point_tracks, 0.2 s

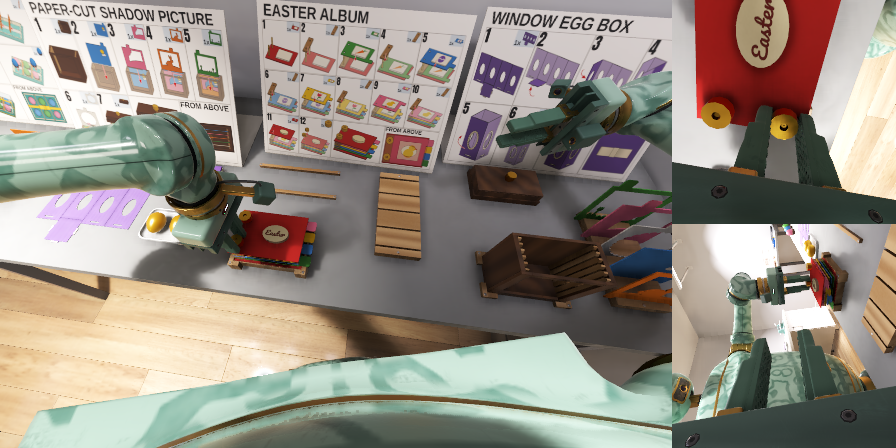R 279 -144 405, -98 21 2, 10 36 93, 24. L -178 28 451, 0 49 87, -18 86 -48, 21. Base. Head -7 60. Camera 479, 0 -50 -87
0: (586.1, 115.8, 0.402)
1: (518.5, 122.4, 0.385)
2: (503.4, 141.5, 0.426)
10: (203.8, 199.9, 0.347)
11: (229.9, 249.3, 0.441)
12: (238.7, 228.6, 0.461)
base: (0.000, 0.000, 0.000)
head: (-0.129, 1.049)

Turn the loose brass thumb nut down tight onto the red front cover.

0: (586.1, 115.8, 0.402)
1: (518.3, 122.3, 0.385)
2: (503.3, 141.4, 0.426)
10: (204.3, 200.2, 0.348)
11: (229.1, 252.4, 0.440)
12: (240.0, 226.1, 0.465)
head: (-0.130, 1.047)
